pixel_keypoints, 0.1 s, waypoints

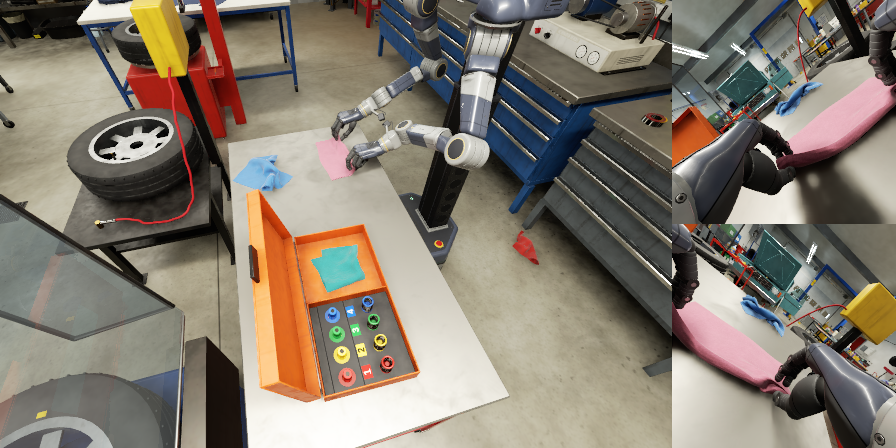R 16 -379 1332, -39 68 62, -87 -4 -49, 12, tips 15 34 124, 24 61 126, 6 61 125, -10 41 63, -21 39 57. L 69 -226 1205, -41 64 65, 89 12 44, 11, tips 15 -34 124, 24 -60 125, 6 -60 125, -10 -41 63, -21 -40 57. Base. Camera 817, -1 -63 -77

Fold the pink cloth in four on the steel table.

R514332499508371502498368497t500494500i500505500m500504500r500500502l500500502 L532375499522415502512411497t500505500i500496500m500496500r500500502l500501501 B500500500
